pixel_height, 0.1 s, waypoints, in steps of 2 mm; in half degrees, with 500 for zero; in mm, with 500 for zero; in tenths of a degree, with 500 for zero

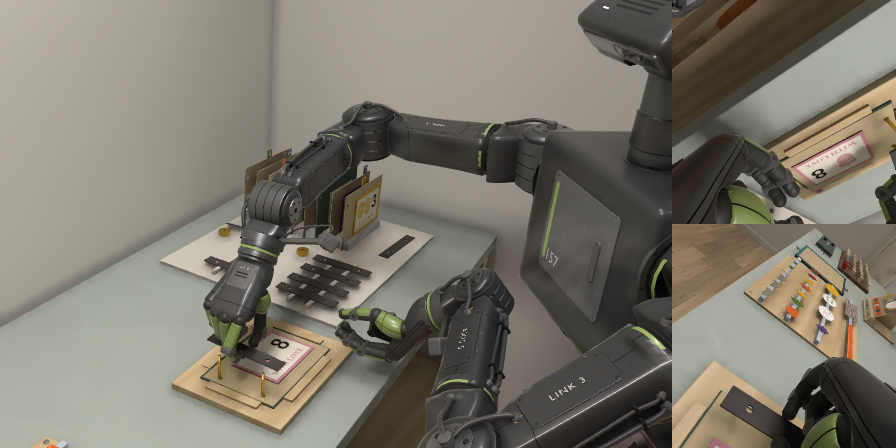R -92 613 843, 3 100 -2, -45 -1 -89, 9, tips 17 30 107, 18 62 109, 6 45 63, -10 43 56, -22 42 51. L 55 589 903, -91 0 42, -5 -99 -10, 14, tips 15 -32 125, 24 -62 126, 6 -61 125, -10 -40 66, -22 -39 59. Base. Camera 1528, 3 42 90, 100 -7 0

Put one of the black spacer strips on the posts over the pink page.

R241360456497500497491t501505497i501492496m500500500r500500500l501499501 L346323469501500499501t500500500i500501500m500500500r500500500l500500500 B500500500
